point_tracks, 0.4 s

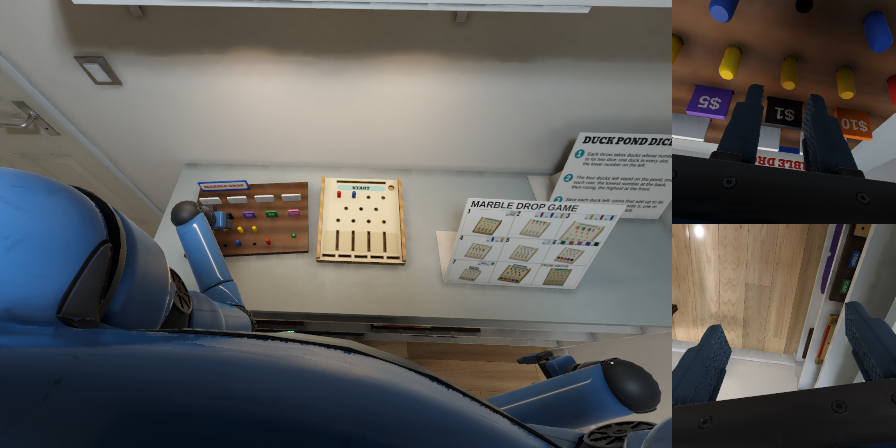R 479 376 647, 0 50 87, -31 -83 47, 94. L -383 2 924, -2 11 99, -100 4 -2, 34. Base. Camera 876, 0 -50 -87
0: (577.2, 383.0, 0.543)
1: (554.7, 410.4, 0.620)
2: (522.9, 357.0, 0.674)
10: (205.2, 219.2, 0.805)
11: (213.2, 223.9, 0.924)
12: (229.5, 223.3, 0.925)
base: (0.000, 0.000, 0.000)

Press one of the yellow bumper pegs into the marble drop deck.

0: (577.3, 383.0, 0.544)
1: (554.8, 410.4, 0.621)
2: (523.0, 357.1, 0.675)
10: (204.6, 219.6, 0.805)
11: (212.5, 224.1, 0.924)
12: (228.8, 223.5, 0.925)
